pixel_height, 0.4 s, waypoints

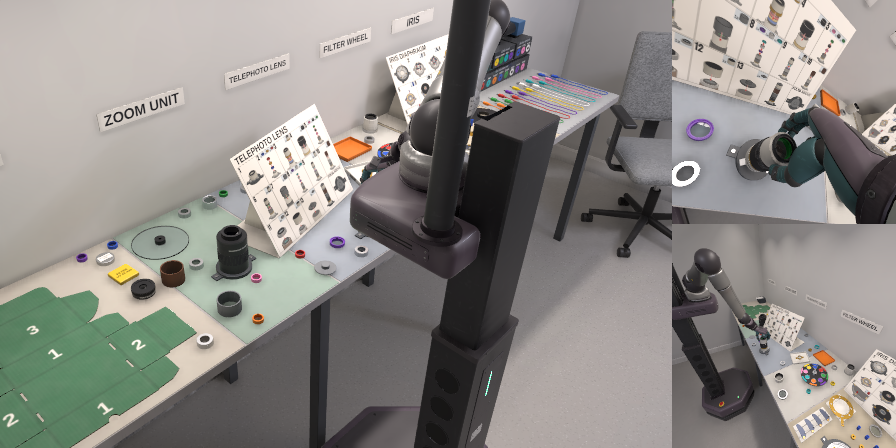R 140 937 1502, 0 100 0, -60 0 80, 48, tips 14 15 124, 24 78 126, 6 78 126, -10 43 56, -22 42 51. Base. Camera 1056, 2 57 82, 100 -3 0

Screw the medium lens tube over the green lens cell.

R373195117500451500516t500493500i500509499m500509499r500498506l501499504 B500500500
